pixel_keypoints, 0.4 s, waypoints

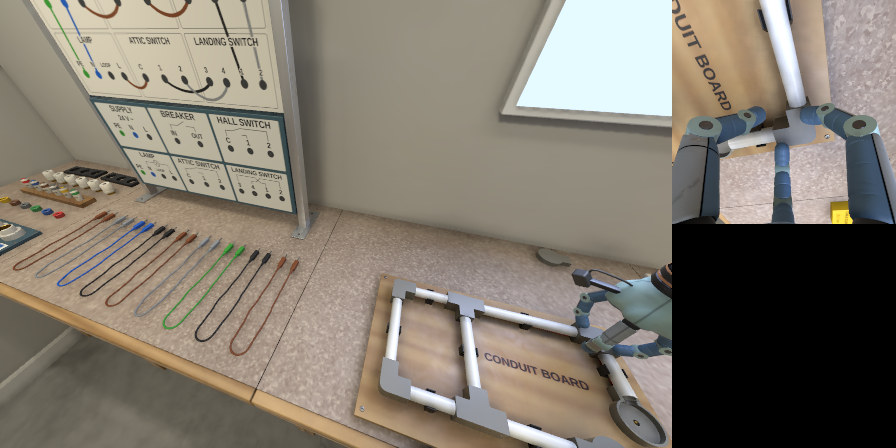R 486 212 415, -4 78 63, 89 -27 38, 43, tips 0 -30 146, 26 13 144, -27 13 144. Base. Camera 484, 0 -76 -65

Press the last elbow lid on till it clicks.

R809624536743689523759664529t500500500i503506505m500505505 B500500500
